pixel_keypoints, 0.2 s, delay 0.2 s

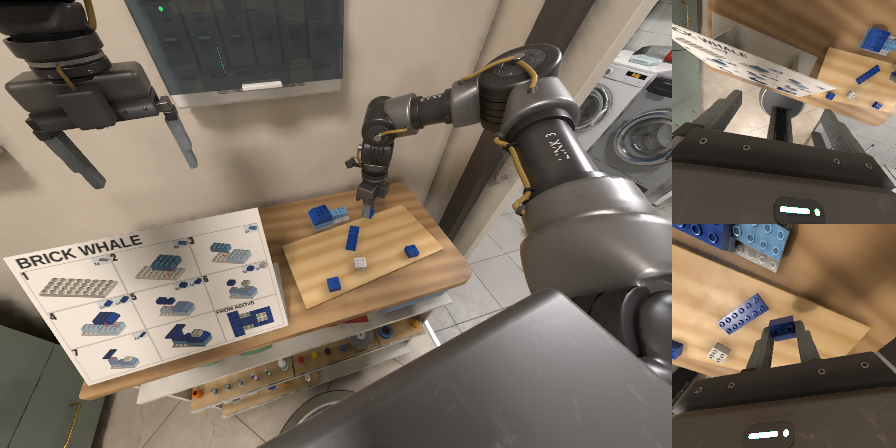R 103 -43 736, 0 68 74, 50 -64 58, 30. L -274 -81 339, 0 67 74, 91 -30 27, 110. Head -24 48. Camera 599, 0 -67 -74

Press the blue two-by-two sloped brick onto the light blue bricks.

R508421531508473530506462525 L243272500
